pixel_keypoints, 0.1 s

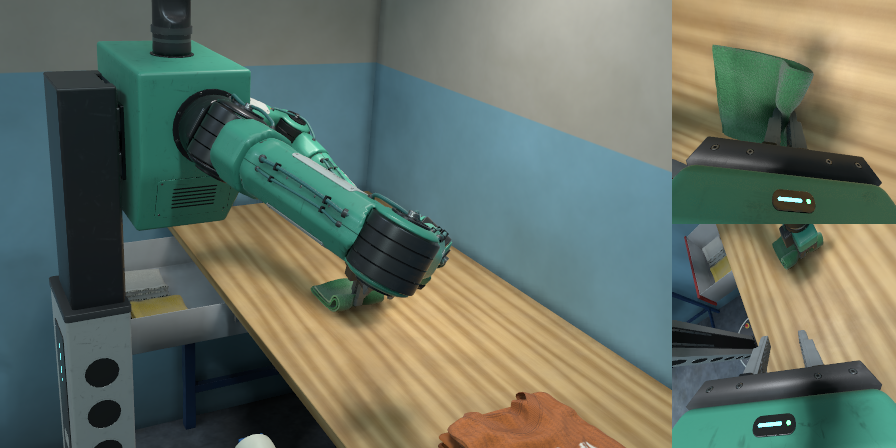R 87 134 1535, -35 49 80, 94 18 30, 42. L 51 185 1892, -19 80 57, 42 59 -69, 9. Base. Camera 1696, 6 -93 -37

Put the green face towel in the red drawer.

R567558500 L529549501521609502517601499 B500500500
